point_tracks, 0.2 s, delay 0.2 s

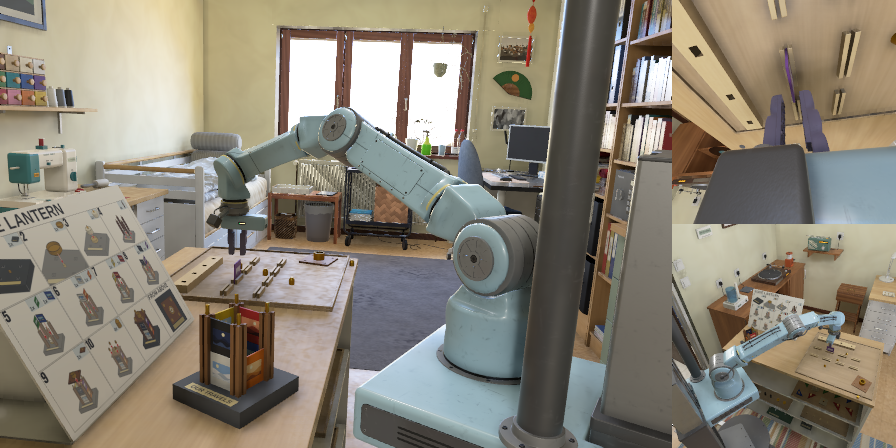R -246 61 1321, -4 98 19, 99 6 -10, 16. Base. Camera 413, 4 -98 -19
0: (233.3, 199.2, 1.298)
1: (225.8, 248.0, 1.322)
2: (240.3, 248.9, 1.319)
base: (0.000, 0.000, 0.000)

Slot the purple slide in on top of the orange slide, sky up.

0: (235.1, 206.9, 1.301)
1: (227.4, 255.2, 1.327)
2: (241.9, 256.2, 1.323)
